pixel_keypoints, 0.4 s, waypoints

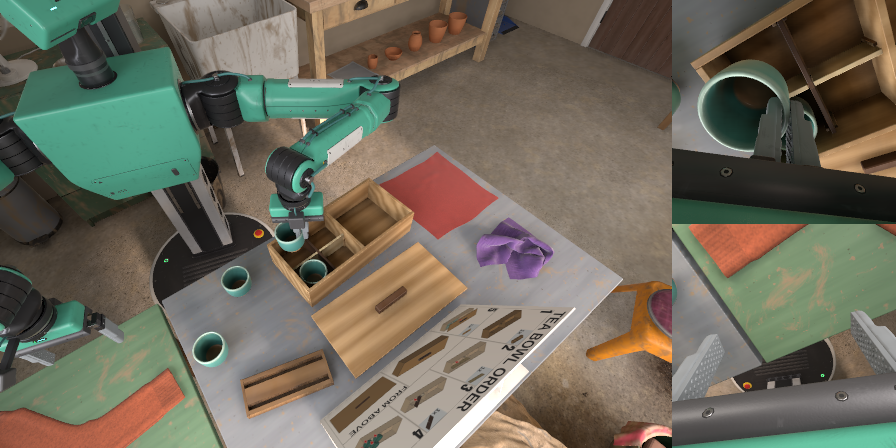R -467 227 631, 3 60 80, -94 28 -18, 110. L -81 21 812, 3 59 80, 100 -4 0, 6. Base. Camera 800, -3 -60 -80

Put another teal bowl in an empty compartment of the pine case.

L463488559471532553463531552
